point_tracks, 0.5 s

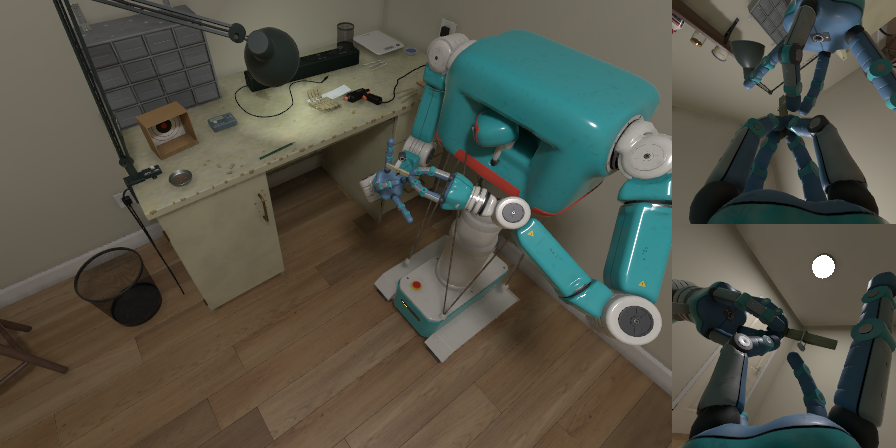R 154 -100 827, 20 3 -98, -95 26 -19, 16, tips 0 -15 122, 95 0 110, 0 14 124, -93 0 111. L 176 -106 799, -89 -39 23, -3 56 83, 4, tips 0 8 123, 5 0 122, 0 -9 123, -4 0 123. Camera 1540, 1 -64 -77
0: (383.7, 183.9, 0.945)
1: (408.1, 178.1, 0.831)
2: (394.0, 181.7, 0.824)
3: (0.000, -0.015, 0.122)
4: (0.095, 0.000, 0.110)
5: (0.000, 0.014, 0.124)
6: (-0.093, 0.000, 0.111)
10: (465.3, 195.7, 0.772)
11: (412.0, 179.4, 0.809)
12: (414.2, 172.4, 0.790)
13: (0.000, 0.008, 0.123)
14: (0.005, 0.000, 0.122)
15: (0.000, -0.009, 0.123)
16: (-0.004, 0.000, 0.123)

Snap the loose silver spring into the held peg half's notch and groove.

0: (369.3, 187.9, 0.935)
1: (402.7, 176.9, 0.837)
2: (393.6, 184.0, 0.823)
3: (0.000, -0.013, 0.123)
4: (0.096, 0.000, 0.109)
6: (-0.095, 0.000, 0.110)
10: (465.1, 195.9, 0.772)
11: (412.1, 179.0, 0.808)
12: (414.0, 173.1, 0.791)
13: (0.001, -0.016, 0.105)
14: (-0.021, 0.000, 0.102)
15: (0.003, 0.028, 0.085)
16: (0.030, 0.000, 0.088)
